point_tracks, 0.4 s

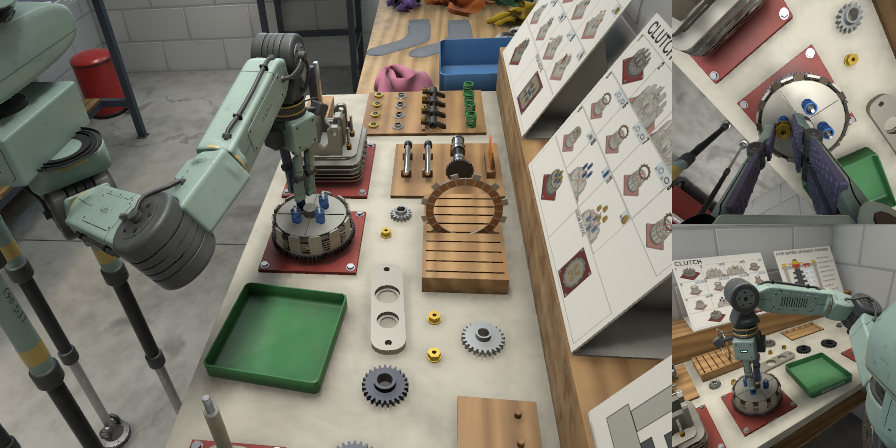R -69 -70 1042, 9 79 61, 71 38 -59, 21. Base. Camera 691, -9 -79 -61
0: (288.5, 126.2, 0.969)
1: (290.1, 181.1, 1.054)
2: (305.0, 188.6, 1.030)
base: (0.000, 0.000, 0.000)

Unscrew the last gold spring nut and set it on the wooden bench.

0: (288.4, 126.0, 0.969)
1: (300.3, 176.7, 1.062)
2: (294.5, 192.5, 1.022)
